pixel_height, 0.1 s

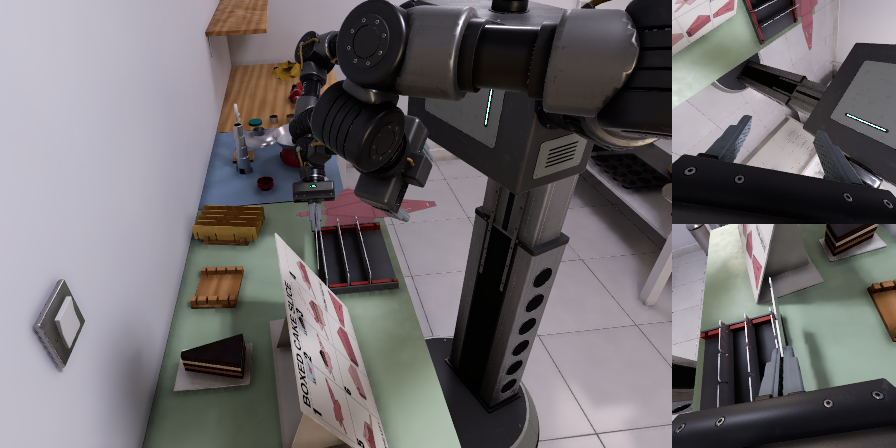R -75 731 996, 5 71 -70, -100 0 -7, 2. L 98 345 563, 39 71 59, 39 -71 59, 80. Base. Camera 851, -2 59 81, 100 3 0

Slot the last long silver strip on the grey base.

R338224120499499500498 L412184507500500500500 B500500500
